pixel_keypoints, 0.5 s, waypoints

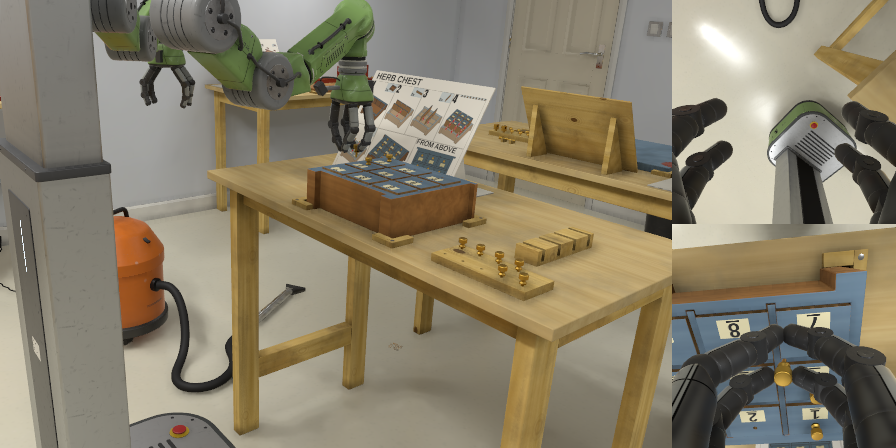R 30 -171 1377, -3 95 31, -57 -27 78, 0, tips 18 -6 146, 18 7 146, -18 13 146, -18 -15 146. L -451 -332 1722, -4 95 32, 98 10 -18, 83, tips 18 49 146, 18 -50 146, -18 -49 147, -18 50 147. Base. Camera 435, 4 -95 -32

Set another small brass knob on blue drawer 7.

R506312523508396521500393524t500504499i500496499m500496499r500504499 L331247500352317499314313500t500501500i500501501m500499499r500501500 B500500500
